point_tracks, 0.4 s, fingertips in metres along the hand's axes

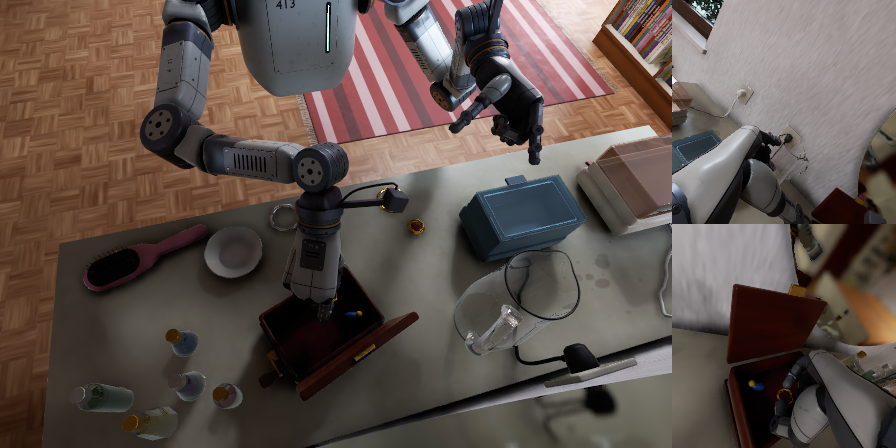R -7 117 596, 13 52 84, -25 84 -48, 10, tips 18 28 107, 18 62 108, 6 45 64, -10 43 56, -22 42 51. L 231 -119 541, -46 87 -19, -88 -43 20, 72, tips 15 12 123, 15 -106 124, 6 -44 75, -10 -40 67, -21 -39 60. Camera 682, 4 -47 -88
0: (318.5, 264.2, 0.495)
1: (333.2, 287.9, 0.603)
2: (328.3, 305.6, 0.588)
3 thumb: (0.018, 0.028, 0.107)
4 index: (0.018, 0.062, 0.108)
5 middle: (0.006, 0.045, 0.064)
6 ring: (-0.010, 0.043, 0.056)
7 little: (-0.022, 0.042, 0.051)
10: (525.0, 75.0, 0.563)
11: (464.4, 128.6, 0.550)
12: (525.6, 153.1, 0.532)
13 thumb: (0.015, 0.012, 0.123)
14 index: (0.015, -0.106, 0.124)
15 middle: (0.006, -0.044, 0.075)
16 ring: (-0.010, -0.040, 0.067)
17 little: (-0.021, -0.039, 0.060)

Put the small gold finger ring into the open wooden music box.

0: (318.3, 291.5, 0.530)
1: (329.1, 313.7, 0.636)
2: (325.5, 324.9, 0.626)
3 thumb: (0.018, 0.035, 0.103)
4 index: (0.020, 0.052, 0.103)
5 middle: (0.006, 0.045, 0.063)
6 ring: (-0.011, 0.043, 0.056)
10: (525.0, 75.2, 0.564)
11: (464.5, 128.8, 0.550)
12: (525.4, 153.2, 0.532)
14 index: (0.016, -0.106, 0.124)
15 middle: (0.006, -0.043, 0.075)
